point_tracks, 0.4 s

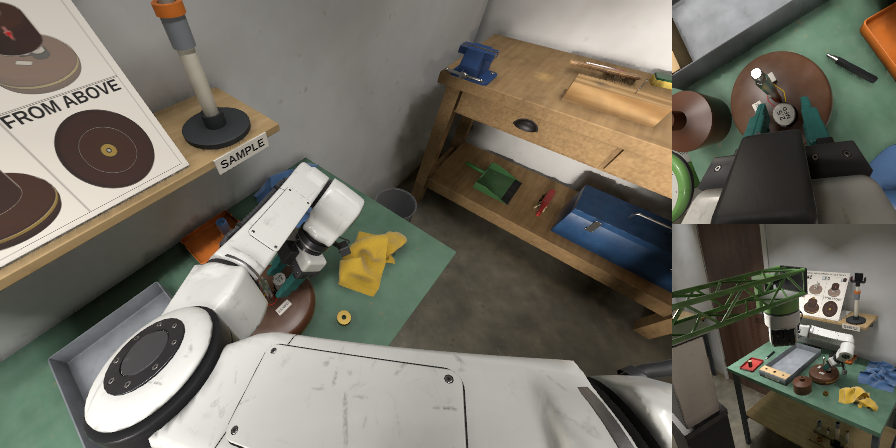R -123 124 574, -57 69 44, -46 -71 53, 46. Base. Head -40 53. Camera 632, 0 -60 -80
0: (307.6, 243.8, 0.522)
1: (283.9, 293.3, 0.557)
2: (273.3, 268.0, 0.592)
base: (0.000, 0.000, 0.000)
head: (-0.699, 0.931)

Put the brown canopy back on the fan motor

0: (314.4, 234.7, 0.510)
1: (290.0, 285.9, 0.545)
2: (278.8, 260.6, 0.580)
